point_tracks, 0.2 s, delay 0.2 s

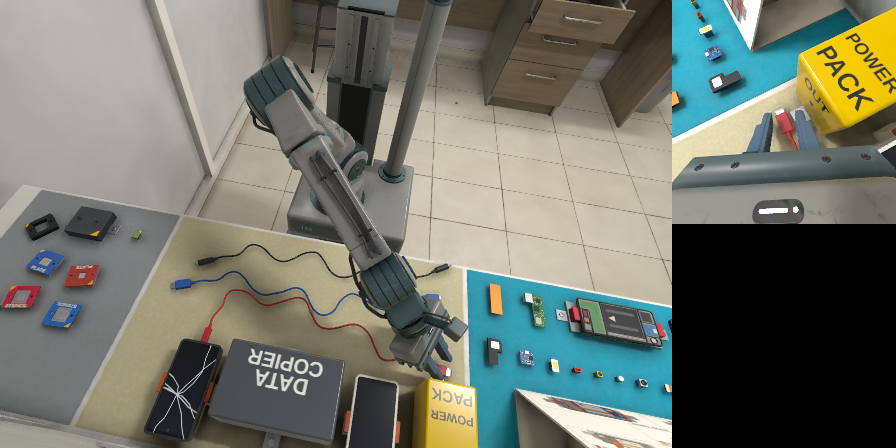R 187 251 650, 49 74 46, -55 67 -50, 28. Base. Camera 700, 6 -57 -82
0: (413.5, 321.9, 0.595)
1: (445.1, 352.1, 0.662)
2: (433.9, 375.5, 0.638)
base: (0.000, 0.000, 0.000)

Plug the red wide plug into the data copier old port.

0: (411.7, 324.5, 0.606)
1: (442.9, 354.2, 0.673)
2: (431.9, 377.2, 0.649)
